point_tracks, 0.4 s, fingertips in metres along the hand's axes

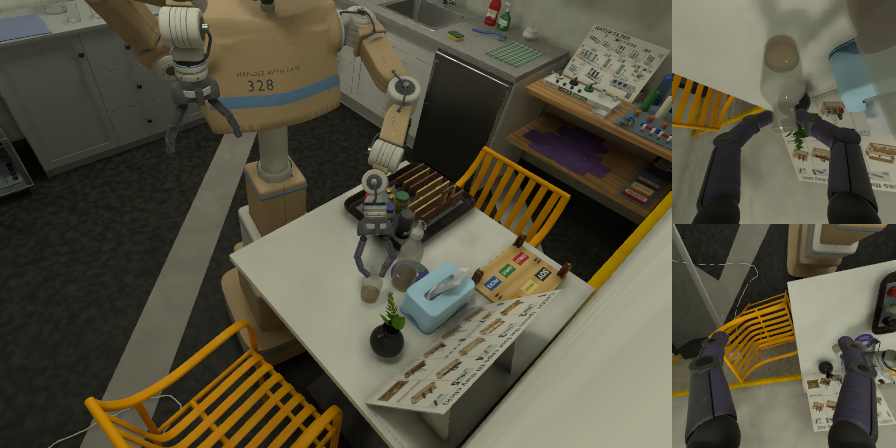R -285 -184 906, -6 69 72, 88 -30 36, 126, tips 0 -74 146, 0 74 147. L 101 127 1095, 0 100 8, 100 -1 9, 21, tips 0 19 146, 0 -18 146. Base. Camera 1947, 6 -69 -72
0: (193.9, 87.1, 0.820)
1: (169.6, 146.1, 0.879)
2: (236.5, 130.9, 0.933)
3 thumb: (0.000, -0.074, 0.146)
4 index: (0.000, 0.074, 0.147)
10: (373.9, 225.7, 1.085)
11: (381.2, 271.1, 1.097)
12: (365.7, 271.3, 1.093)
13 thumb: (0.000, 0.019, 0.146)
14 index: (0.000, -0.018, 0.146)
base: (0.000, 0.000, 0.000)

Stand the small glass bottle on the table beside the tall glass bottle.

0: (194.1, 87.0, 0.820)
1: (169.7, 146.0, 0.879)
2: (236.6, 130.9, 0.933)
10: (374.7, 225.6, 1.087)
11: (379.2, 271.0, 1.097)
12: (369.2, 271.1, 1.095)
13 thumb: (0.000, 0.005, 0.140)
14 index: (0.000, 0.003, 0.137)
